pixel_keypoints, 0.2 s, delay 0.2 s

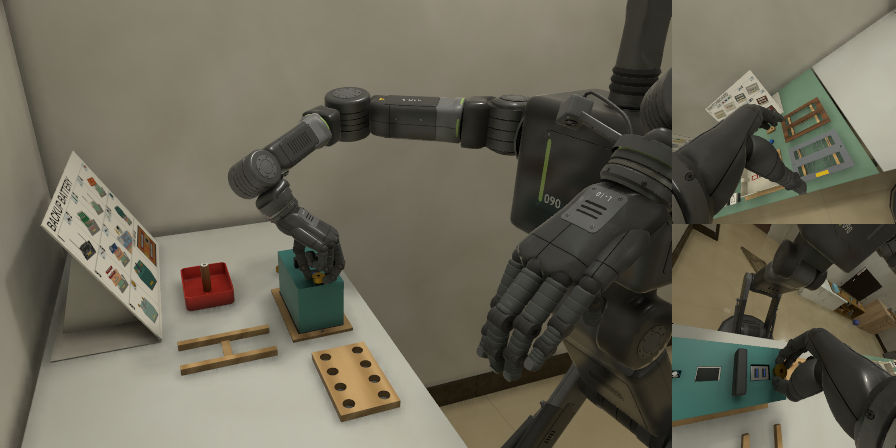R -32 93 1001, 1 91 42, 99 6 -16, 18, tips 15 28 124, 24 62 126, 6 62 125, -10 40 65, -21 39 59. L 184 95 477, 1 91 42, 91 -18 38, 96, tips 15 12 123, 21 -106 124, 4 -106 125, -13 -107 122, -28 -104 102. Base. Camera 627, 0 -91 -42

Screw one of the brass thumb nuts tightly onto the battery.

R481485501477571502487575499t501510497i499493498m500494498r500500495l501501496 L729472500753634500654685500 B500500500
